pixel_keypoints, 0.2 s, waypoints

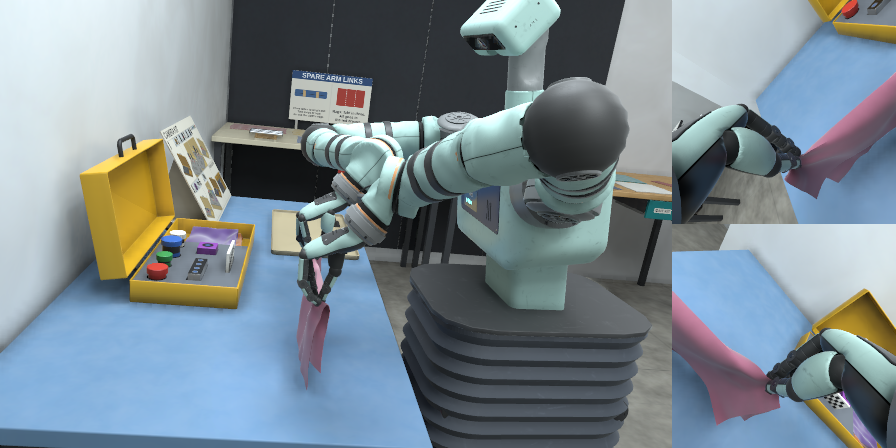R -43 51 1006, -11 95 28, -99 -8 -12, 0, tips 14 33 105, 20 41 105, 3 38 105. L -26 105 825, -11 95 28, 99 8 12, 0, tips 13 -34 105, 19 -43 106, 3 -40 105. Base. Camera 488, 11 -96 -28

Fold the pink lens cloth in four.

R482444500t500518493i497490496m501495497 L490489500t501486495i498510496m501503498 B500500500
